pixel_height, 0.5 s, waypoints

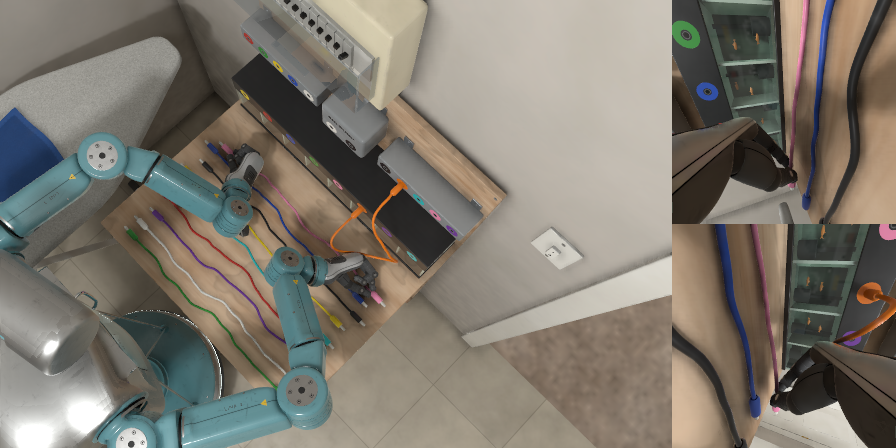R 75 1456 206, 57 61 -54, 71 -4 70, 0, tips 14 39 125, 16 56 126, 6 44 70. L -237 1457 520, -53 62 58, -71 4 -70, 0, tips 14 -39 125, 16 -56 126, 6 -44 70. Base. Camera 1486, 0 97 24, 100 0 0

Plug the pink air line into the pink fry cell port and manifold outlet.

R335317058500491500500t501509497i501492497m500500499 L201181057500509500501t502492497i502509497m500500499 B500500500
